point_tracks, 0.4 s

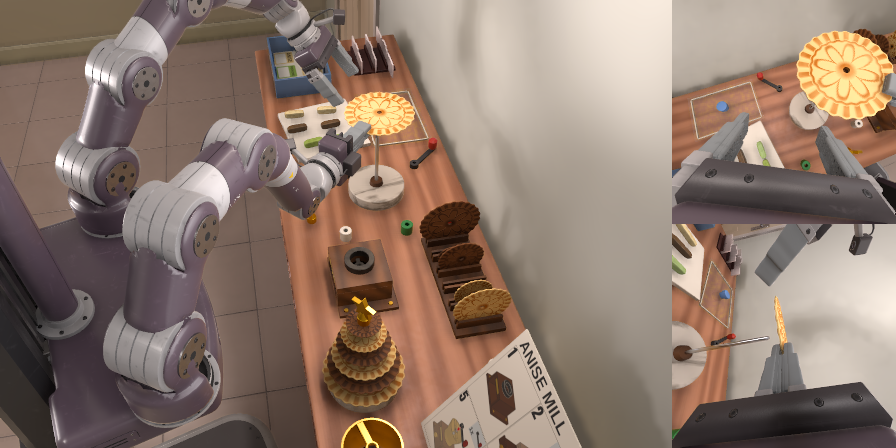R 53 -187 1278, 54 -63 56, -3 -68 -73, 4. L 16 -303 1388, 59 63 50, -32 75 -58, 94. Base. Camera 1035, -3 -68 -73
0: (328.7, 163.9, 1.211)
1: (361.3, 134.0, 1.287)
2: (361.3, 124.6, 1.270)
10: (308.4, 40.8, 1.329)
11: (334.1, 100.4, 1.355)
12: (350.4, 67.5, 1.421)
base: (0.000, 0.000, 0.000)

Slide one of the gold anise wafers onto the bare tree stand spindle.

0: (328.7, 164.7, 1.212)
1: (361.3, 135.4, 1.289)
2: (361.3, 124.8, 1.270)
